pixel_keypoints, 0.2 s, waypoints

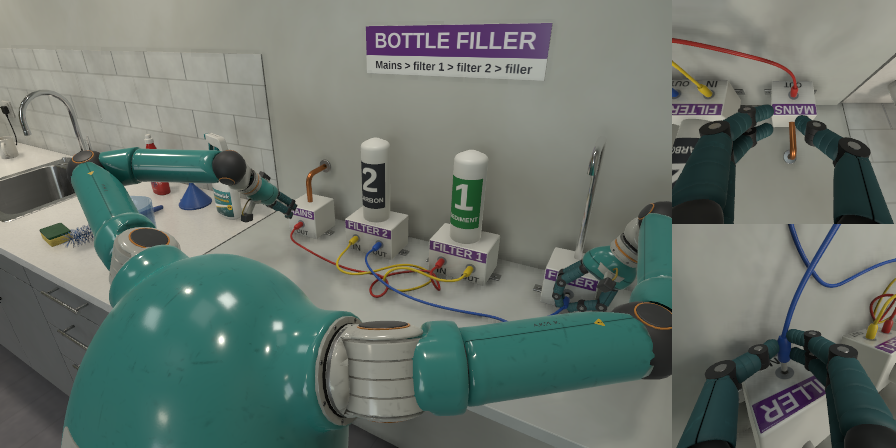R 464 156 911, -37 68 64, -78 -60 19, 7, tips 0 -13 145, 12 11 146, -12 12 147. L -139 -39 1170, 38 35 86, -84 -26 48, 23, tips 0 21 145, 12 -19 147, -12 -20 146. Base. Camera 628, -6 -89 -46

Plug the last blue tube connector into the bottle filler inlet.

R774552516734612515727603513t500533478i500473484m500471484 L421447500t500500500i500500500m500500500 B501500500
